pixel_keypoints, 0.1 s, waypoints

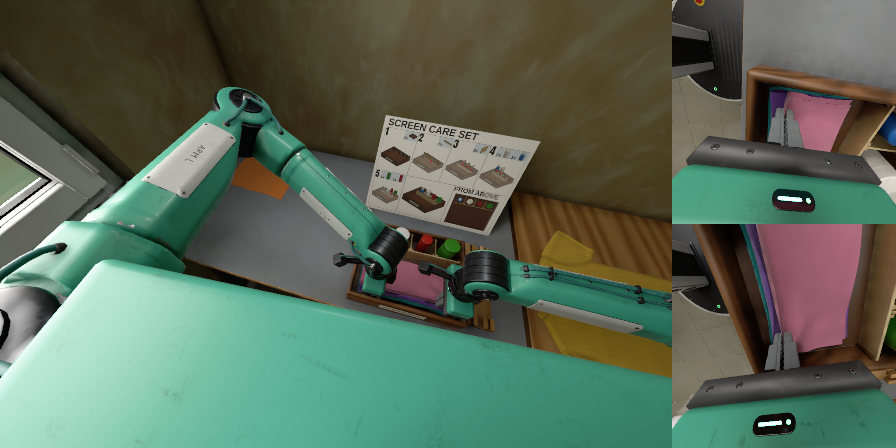R 278 206 593, 0 54 84, 27 -81 52, 2. L 97 165 620, 0 54 84, 27 -81 52, 2. Base. Head 12 57. Camera 656, 0 -54 -84

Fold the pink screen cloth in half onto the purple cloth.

R625596500603621503603612496 L540565502534586498533593505 B500500500 E496498
